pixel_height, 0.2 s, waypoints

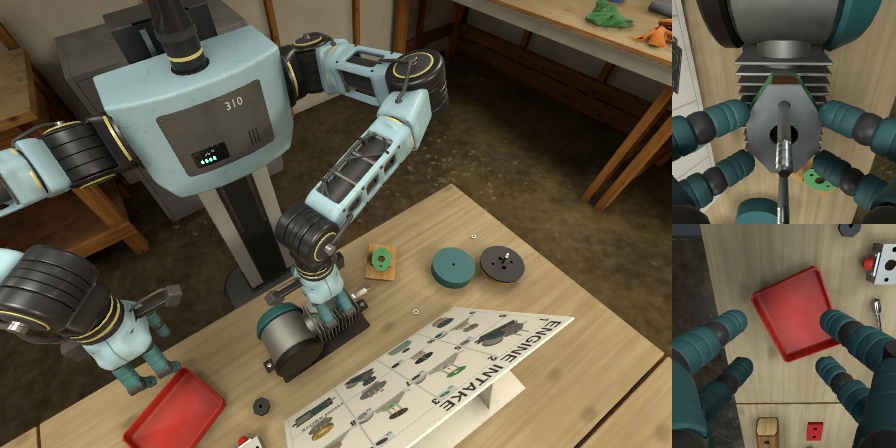R -309 505 151, 0 100 0, 54 0 -84, 46, tips 19 -31 131, 19 31 131, -19 31 131, -19 -31 131. L -64 590 268, 0 100 0, -54 0 84, 37, tips 18 27 111, 19 -27 111, -19 -26 111, -19 26 111. Base. Camera 723, -5 79 61, 100 7 0

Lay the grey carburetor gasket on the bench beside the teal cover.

R155354218500500500499t500500500i500500500m500500500r500500500 L323300133500500500494t500497498i500503498m500503498r500497498 B500500500
